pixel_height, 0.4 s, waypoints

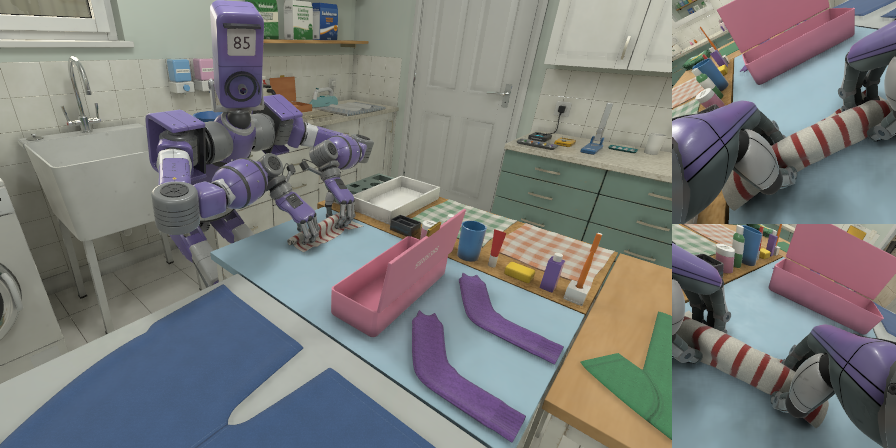R -68 525 973, 14 98 15, 74 0 -68, 17, tips 16 31 123, 21 62 125, 5 64 124, -12 59 121. L 11 525 1058, -13 98 -14, -73 0 68, 16, tips 16 -32 122, 21 -62 124, 4 -64 124, -12 -62 122. Base. Camera 542, 1 45 89, 100 -3 0

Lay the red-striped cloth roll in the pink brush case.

R308235016500500500484t500507499i500497499m500499500r500501500 L335222017500500500484t500494499i500504500m500502500r500503500 B500500500
